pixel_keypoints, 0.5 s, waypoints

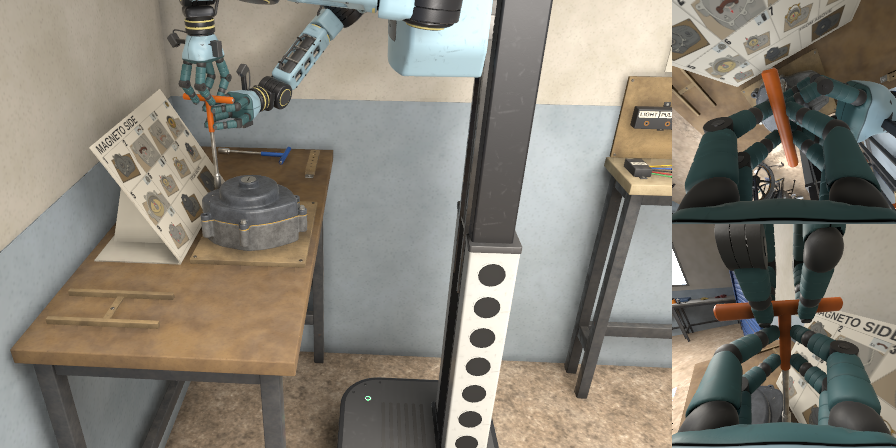R -269 -235 1292, -53 41 -74, -85 -23 48, 8, tips 18 -11 131, 19 14 131, -19 14 131, -19 -11 131. L -276 -272 1267, 0 88 48, 53 -41 75, 7, tips 18 7 130, 19 -17 130, -19 -8 131, -19 15 130. Base. Camera 1520, 0 -88 -47

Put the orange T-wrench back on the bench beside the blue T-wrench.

R411318499383341498371338501t500496500i500503500m500503500r500495500 L366225500375308498368312502t500480489i501531483m501533476r501465478 B500500500
